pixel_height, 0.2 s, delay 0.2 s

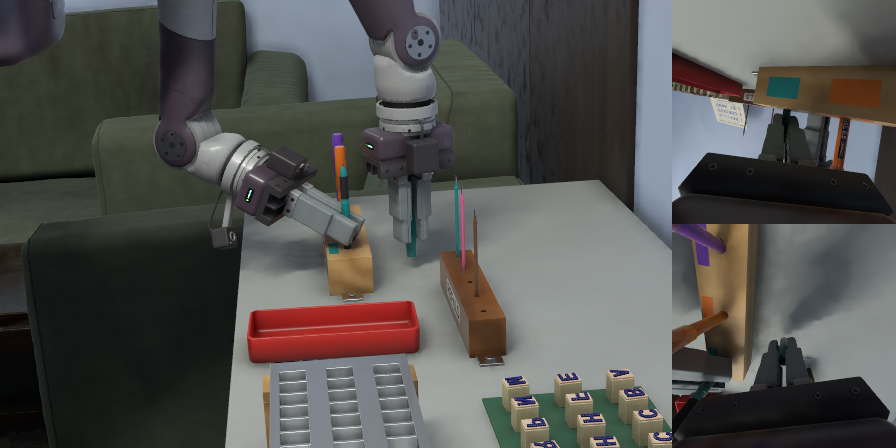R 64 416 1249, -1 100 0, 92 1 40, 12. L -10 398 1212, 82 43 -37, 41 0 91, 9. Base. Camera 466, -2 31 95, 100 6 0

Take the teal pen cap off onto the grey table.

R410243031500500499489 L347227068500500500491
